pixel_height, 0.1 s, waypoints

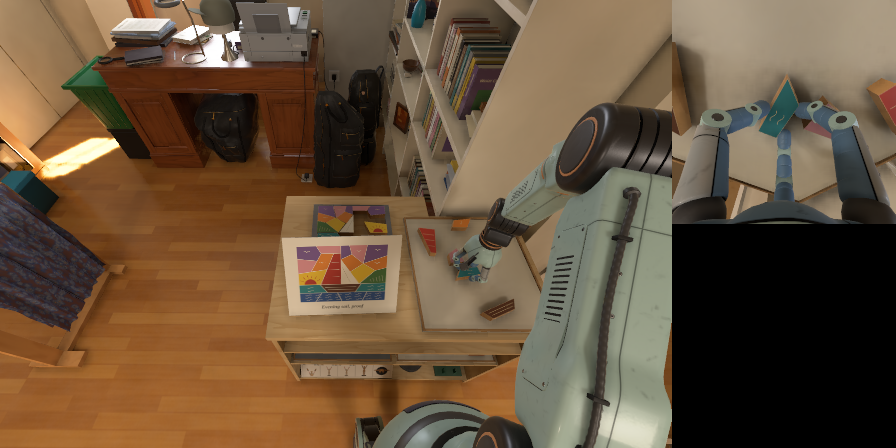R 398 765 409, 0 100 0, -13 0 99, 34, tips 0 -27 147, 19 12 147, -23 14 147. Base. Camera 798, 0 80 60, 100 0 0

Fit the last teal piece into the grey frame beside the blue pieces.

R468268034500500500489t500508498i495496497m507495497 B500500500
